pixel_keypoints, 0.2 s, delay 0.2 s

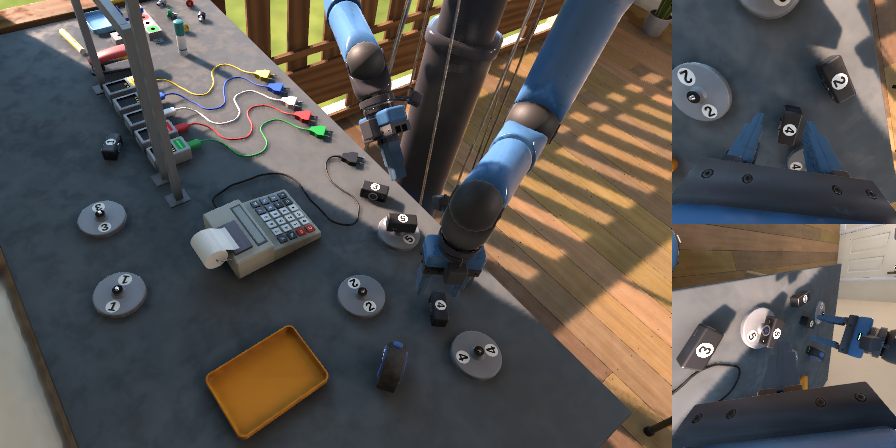R 122 -101 977, 29 95 10, 52 -7 -85, 0. L 183 112 887, -9 62 78, 100 6 6, 52. Base. Camera 1678, 9 -62 -78

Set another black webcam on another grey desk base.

R543335500 L614557535616613531578610532 B500500500
